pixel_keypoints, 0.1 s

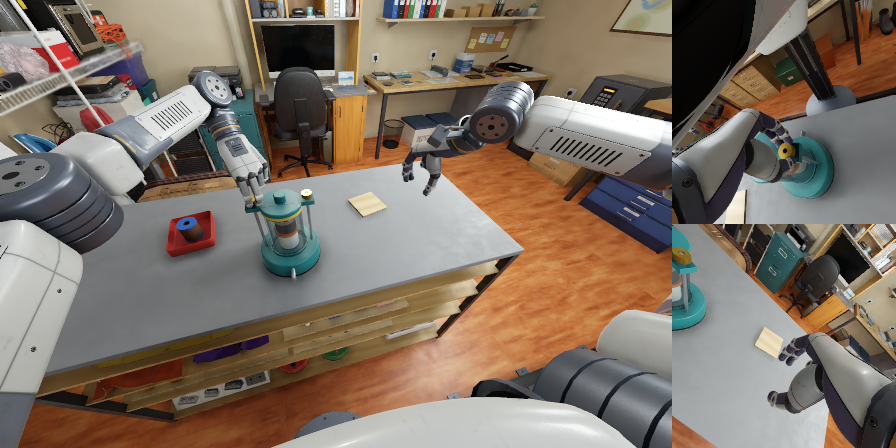R 204 -102 559, 0 71 71, -42 -64 64, 51, tips 15 14 125, 24 79 125, 6 80 125, -10 40 66, -21 40 59. L -207 -61 536, 0 70 71, -64 -55 54, 17, tips 16 -32 124, 24 -62 125, 6 -64 125, -10 -43 56, -22 -42 51. Base. Camera 567, 0 -70 -71

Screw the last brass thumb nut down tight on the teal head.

R595367500589448505572428496t500500499i500500500m499500500l500500500 L398390500412456494416463507t500475489i498513495m500514494r500500500l500500500 B500500500
